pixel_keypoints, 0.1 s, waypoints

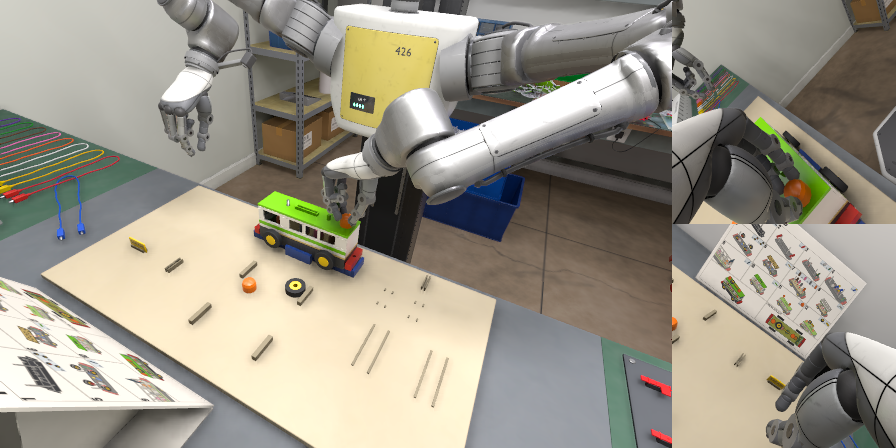R -288 -158 725, -7 80 59, -47 50 -73, 3, tips 16 37 134, 17 65 135, 7 47 80, -11 44 71. L 19 -17 647, -10 81 57, 73 45 -52, 12, tips 16 -36 134, 27 -67 136, 6 -62 134, -11 -47 60. Base. Camera 505, 6 -80 -59

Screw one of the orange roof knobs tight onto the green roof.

R349294500363382497357386503t500500500i500500500m500499499r500500500 L517397501510490506508481505t500482494i497514495m500506497r500500500 B500500500
